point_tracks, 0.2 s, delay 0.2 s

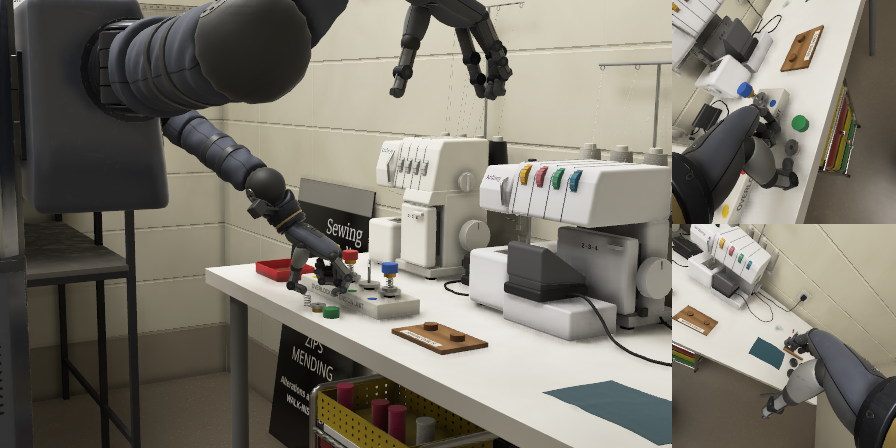R 124 -158 1025, -1 99 15, 91 -6 42, 96, tips 15 -12 123, 21 106 124, 4 106 125, -13 107 122, -28 104 102. L -30 132 1595, 0 99 15, -97 -4 24, 29, tips 16 -17 107, 16 -77 107, 7 -44 74, -10 -40 66, -21 -39 59. Base. Camera 1134, 1 -99 -15
0: (444.2, -19.9, 1.008)
1: (397.8, 86.3, 1.001)
2: (483.6, 87.1, 1.050)
3: (0.015, -0.012, 0.123)
4: (0.021, 0.106, 0.124)
5: (0.004, 0.106, 0.125)
6: (-0.013, 0.107, 0.122)
7: (-0.028, 0.104, 0.102)
10: (318.0, 230.4, 1.578)
11: (305.2, 295.4, 1.601)
12: (331.2, 296.9, 1.590)
13: (0.016, -0.017, 0.107)
14: (0.016, -0.077, 0.107)
15: (0.007, -0.044, 0.074)
16: (-0.010, -0.040, 0.066)
17: (-0.021, -0.039, 0.059)
base: (0.000, 0.000, 0.000)

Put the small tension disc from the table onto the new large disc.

0: (444.3, -19.9, 1.008)
1: (397.8, 86.3, 1.001)
2: (483.6, 87.1, 1.050)
10: (318.4, 243.1, 1.581)
11: (305.7, 307.8, 1.605)
12: (331.5, 309.4, 1.593)
16: (-0.010, -0.040, 0.065)
17: (-0.022, -0.039, 0.059)
